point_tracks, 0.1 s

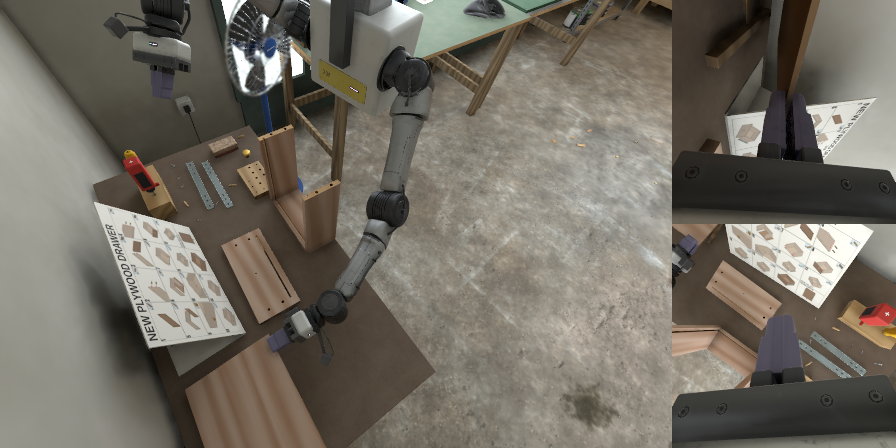R -374 -283 665, -18 93 31, -97 -22 8, 0. L -156 304 786, -86 50 -14, -11 -44 -89, 4. Base. Camera 1700, 5 -53 -85
0: (161.9, 28.4, 0.628)
1: (165.6, 92.2, 0.664)
2: (157.0, 90.5, 0.666)
10: (314.5, 317.0, 0.802)
11: (272.4, 342.1, 0.775)
12: (275.0, 342.9, 0.796)
base: (0.000, 0.000, 0.000)

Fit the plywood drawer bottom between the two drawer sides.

0: (156.3, 14.5, 0.606)
1: (160.6, 81.2, 0.642)
2: (151.6, 79.4, 0.644)
10: (314.4, 314.0, 0.781)
11: (271.2, 339.7, 0.754)
12: (273.5, 340.7, 0.772)
